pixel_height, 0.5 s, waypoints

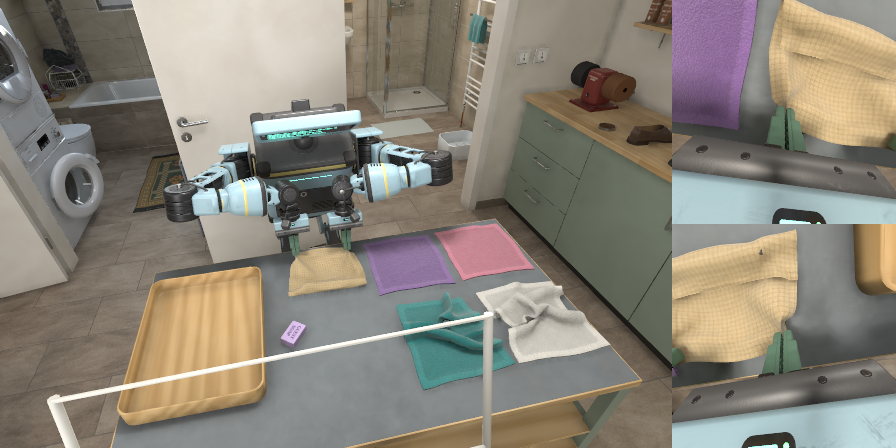R -171 847 986, 6 97 -24, -98 0 -21, 2. L 1 854 1014, 4 97 -24, -98 -1 -19, 2. Base. Camera 910, -3 60 80, 100 4 0

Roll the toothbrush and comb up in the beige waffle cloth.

R295248107512500502498 L348242101512500502498 B500500500
